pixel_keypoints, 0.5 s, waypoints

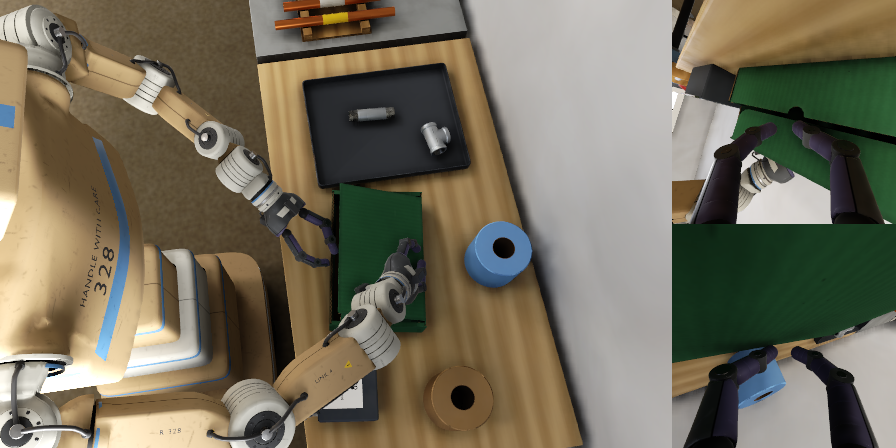R 160 65 1136, 39 -29 87, -33 -93 -16, 15, tips 0 -15 146, 0 16 147. L -17 59 1140, 70 69 20, 50 -67 55, 17, tips 0 18 147, 0 -16 147. Base. Camera 1181, 1 -34 -94

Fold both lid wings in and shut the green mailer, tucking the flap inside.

R563583501582564502576534501t500493503i500500501 L446480503496533503485556500t500502500i500499500 B500500500
